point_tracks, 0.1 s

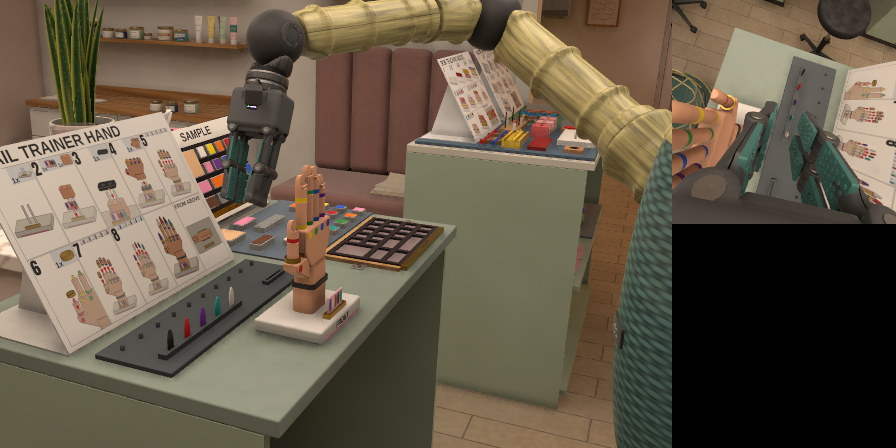R -132 -48 1057, -18 98 -10, -92 -14 37, 26. Camera 481, 2 -95 -30
0: (260.3, 110.1, 1.068)
1: (258.4, 191.6, 1.048)
2: (230.5, 187.8, 1.065)

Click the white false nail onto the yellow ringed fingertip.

0: (251.4, 143.8, 1.087)
1: (250.4, 224.6, 1.067)
2: (221.3, 220.2, 1.085)
